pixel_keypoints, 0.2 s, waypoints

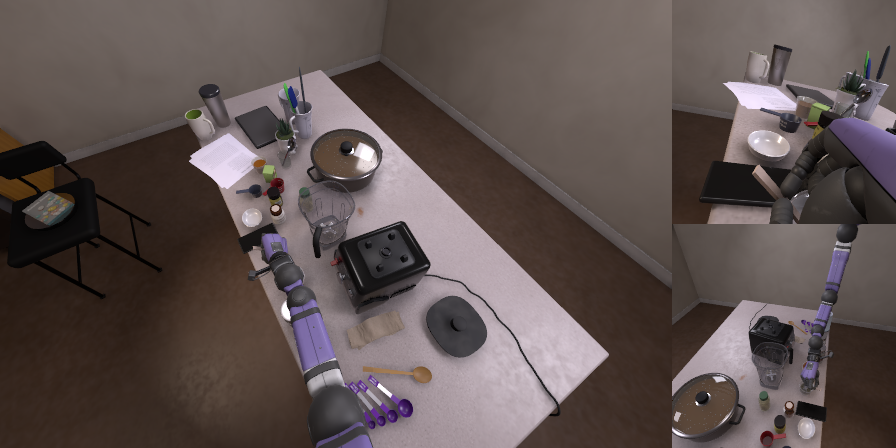R -250 88 856, -48 26 83, -12 -96 24, 0, tips 18 38 104, 19 56 104, 7 32 73, -8 29 66, -17 31 58. Base. Camera 841, 0 -51 -86

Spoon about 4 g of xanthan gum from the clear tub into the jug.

R429530489426545499425531500t500502499i501495496m500500500r500500499l501500501 B500500500
